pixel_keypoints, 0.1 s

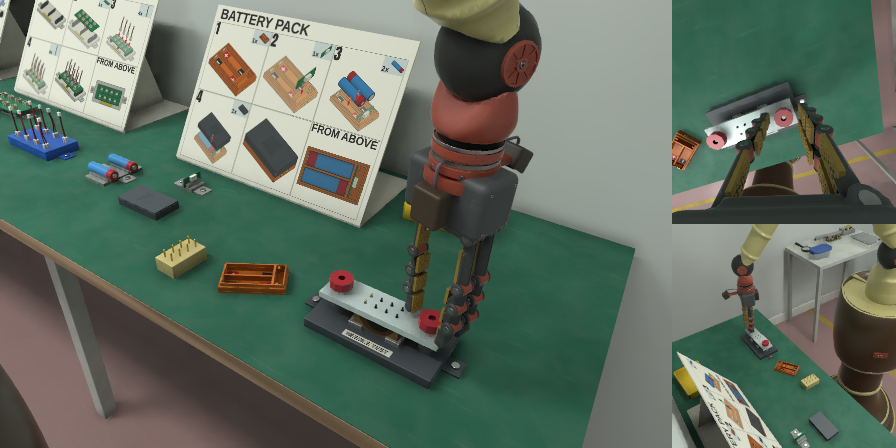R 108 94 561, -4 84 54, 62 45 -64, 44. Base. Camera 452, 4 -84 -55

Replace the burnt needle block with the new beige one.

R614489501582611489610642514
